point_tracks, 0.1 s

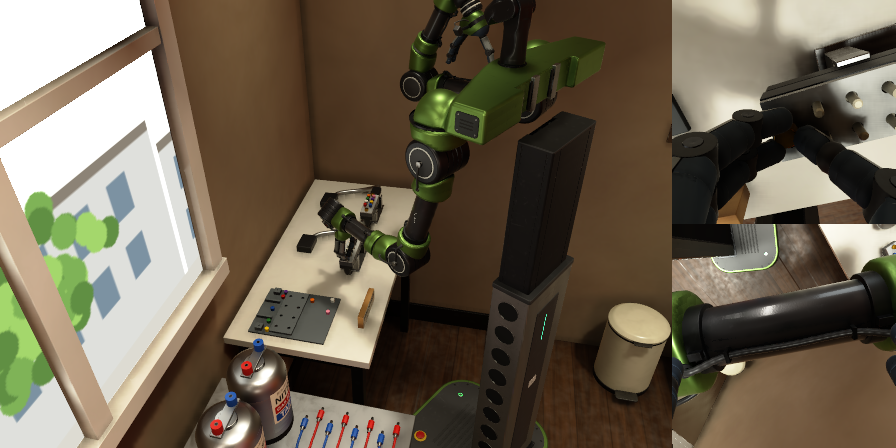R 405 -481 1747, 5 82 57, -71 -38 60, 126, tips 0 -75 146, 12 74 147, -12 74 147. L 36 114 2104, 2 83 55, 62 -45 64, 2, tips 0 15 145, 12 -4 146, -12 -6 146. Base. Camera 2261, -5 -82 -58
0: (473.7, 21.5, 1.678)
1: (491.6, 67.4, 1.703)
2: (450.2, 57.2, 1.791)
3: (0.000, -0.075, 0.146)
4: (0.012, 0.074, 0.147)
5: (-0.012, 0.074, 0.147)
10: (344.5, 227.2, 2.037)
11: (346.8, 253.2, 2.111)
12: (343.0, 256.2, 2.097)
13: (0.000, 0.015, 0.145)
14: (0.012, -0.004, 0.146)
15: (-0.012, -0.006, 0.146)
base: (0.000, 0.000, 0.000)

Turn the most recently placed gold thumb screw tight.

0: (473.6, 21.5, 1.678)
1: (491.4, 67.5, 1.703)
2: (450.1, 57.2, 1.791)
10: (344.0, 227.3, 2.036)
11: (347.3, 253.8, 2.107)
12: (342.2, 255.1, 2.102)
13: (0.000, 0.003, 0.140)
14: (0.012, 0.005, 0.142)
15: (-0.012, 0.003, 0.142)
